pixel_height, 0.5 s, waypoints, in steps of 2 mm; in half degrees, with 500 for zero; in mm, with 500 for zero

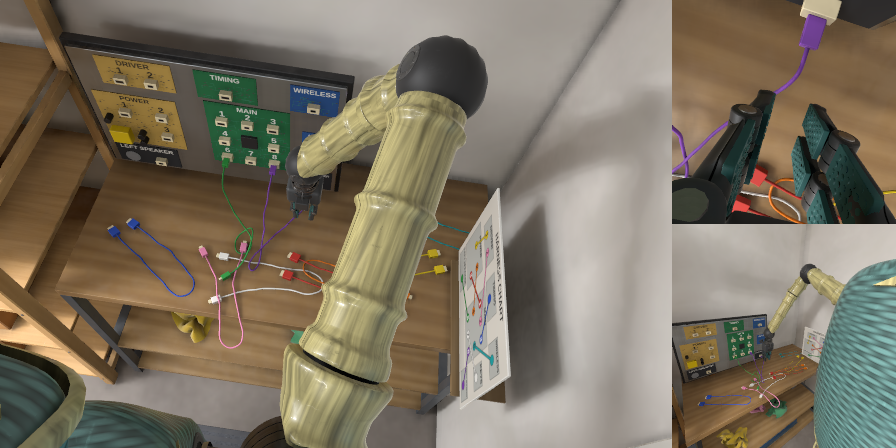R 6 1090 705, 1 99 16, 99 1 -13, 27. Camera 1954, 7 85 52, 100 -8 0

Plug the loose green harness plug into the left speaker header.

R271230436499500499545
